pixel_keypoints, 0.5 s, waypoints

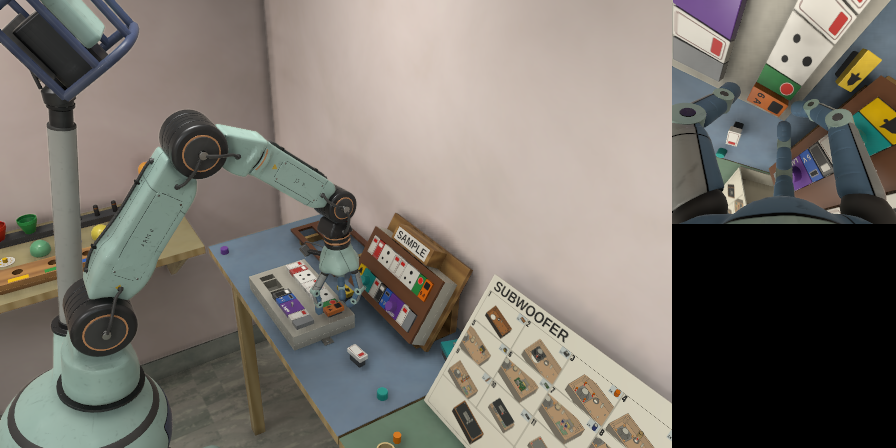R 15 178 1392, 7 89 45, 85 -29 43, 49, tips 0 -62 147, 15 9 147, -15 9 147. Base. Camera 1735, -2 -86 -51

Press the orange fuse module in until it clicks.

R497549480496629473499598499t500500500i500500500m500500500 B499500500
